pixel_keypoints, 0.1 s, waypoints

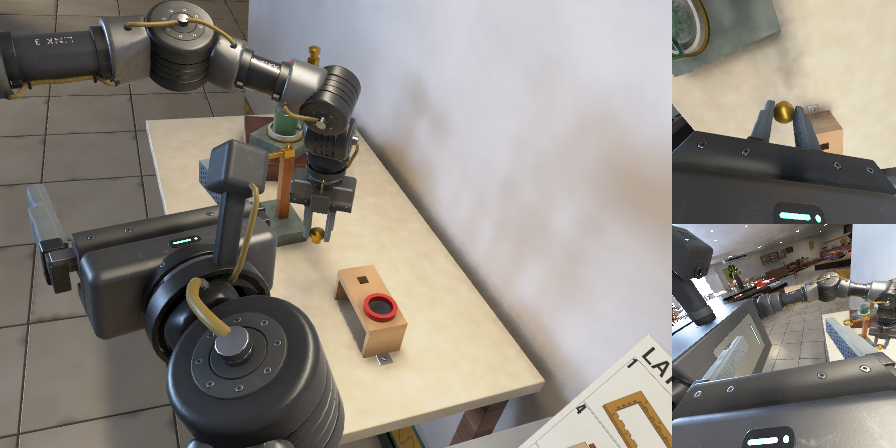R -148 -25 417, -54 -52 67, 83 -20 52, 110. L -35 15 1071, -12 78 61, 98 17 -2, 27. Base. Camera 1567, 13 -78 -61

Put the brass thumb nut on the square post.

R358594498 L484363483486450486467449480 B500500499
